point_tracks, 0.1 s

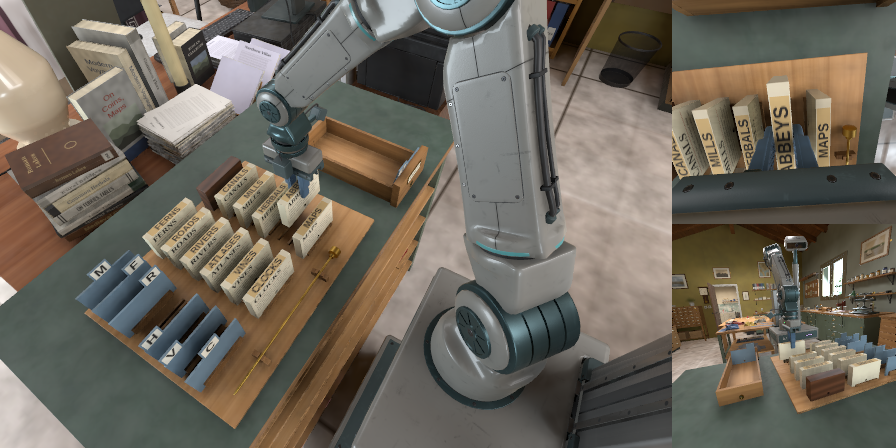R -81 -76 775, 3 58 81, 85 41 -32, 20. Base. Camera 697, -2 -59 -81
0: (290.5, 145.8, 0.678)
1: (290.1, 184.5, 0.781)
2: (305.2, 191.5, 0.769)
base: (0.000, 0.000, 0.000)

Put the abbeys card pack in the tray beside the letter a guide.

0: (305.0, 126.4, 0.688)
1: (307.2, 167.6, 0.791)
2: (314.8, 171.0, 0.784)
